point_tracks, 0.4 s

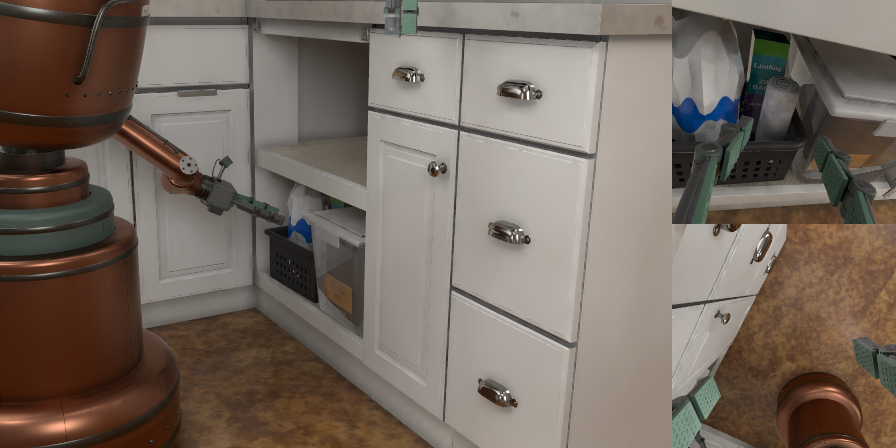R 108 -310 1313, -1 96 27, -26 26 -93, 138. L -163 -24 2075, 87 35 34, 25 26 -93, 71. Camera 772, 1 -96 -27
0: (402.9, -42.1, 1.281)
1: (408.8, 32.9, 1.386)
2: (391.2, 36.3, 1.239)
10: (230.3, 197.1, 2.035)
11: (275.8, 218.3, 2.032)
12: (269.5, 209.5, 2.118)

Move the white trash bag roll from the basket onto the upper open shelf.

0: (403.1, -42.1, 1.281)
1: (408.9, 33.0, 1.386)
2: (391.3, 36.4, 1.239)
10: (259.0, 206.0, 2.081)
11: (302.4, 228.4, 2.071)
12: (297.8, 219.3, 2.156)
